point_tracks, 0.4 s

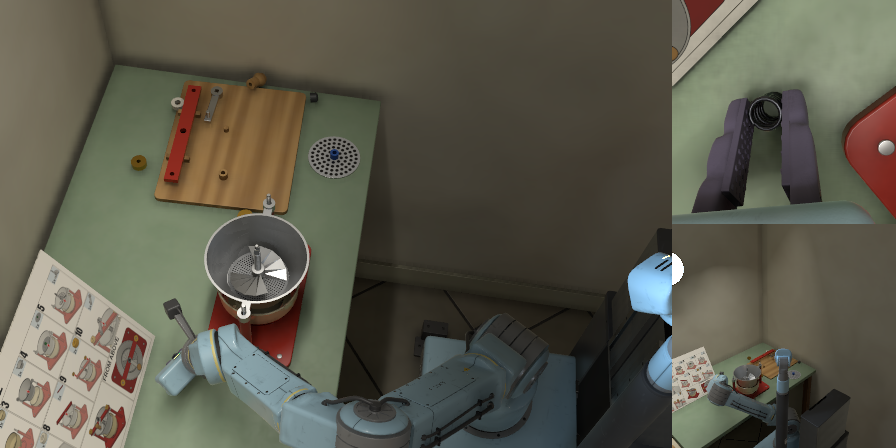R -272 233 1562, -49 14 86, 62 -64 45, 19. Base. Camera 1473, 4 -55 -84
0: (205.8, 353.7, 1.459)
1: (173.8, 362.3, 1.554)
2: (189.0, 346.8, 1.571)
base: (0.000, 0.000, 0.000)

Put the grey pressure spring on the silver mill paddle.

0: (204.7, 348.0, 1.441)
1: (176.2, 353.3, 1.540)
2: (184.1, 345.2, 1.549)
